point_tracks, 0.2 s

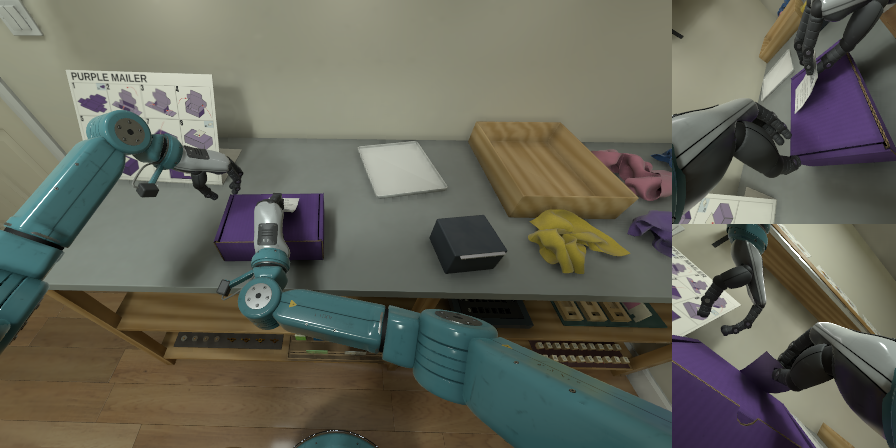R -131 -29 591, -1 -29 96, 0 -96 -29, 0, tips 16 42 123, 20 53 125, 4 53 125. L -259 -75 629, -5 52 85, -86 41 -30, 30, tips 15 -25 124, 21 -69 125, 4 -70 125. Base. Head 0 49. Camera 1352, 0 -66 -75
0: (260.9, 226.4, 0.476)
1: (275.1, 214.2, 0.594)
2: (274.5, 205.3, 0.588)
3: (0.016, 0.042, 0.123)
4: (0.020, 0.053, 0.125)
5: (0.004, 0.053, 0.125)
10: (203.8, 152.1, 0.527)
11: (212.0, 194.7, 0.622)
12: (233.1, 186.6, 0.637)
13: (0.015, -0.025, 0.124)
14: (0.021, -0.069, 0.125)
15: (0.004, -0.070, 0.125)
base: (0.000, 0.000, 0.000)
head: (0.000, 0.849)

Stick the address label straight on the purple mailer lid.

0: (262.7, 238.1, 0.487)
1: (276.3, 224.1, 0.605)
2: (275.7, 215.3, 0.599)
3: (0.016, 0.049, 0.121)
4: (0.021, 0.048, 0.123)
5: (0.005, 0.050, 0.123)
10: (203.8, 152.0, 0.527)
11: (212.0, 194.6, 0.622)
12: (233.1, 186.5, 0.637)
14: (0.022, -0.068, 0.126)
15: (0.004, -0.069, 0.125)
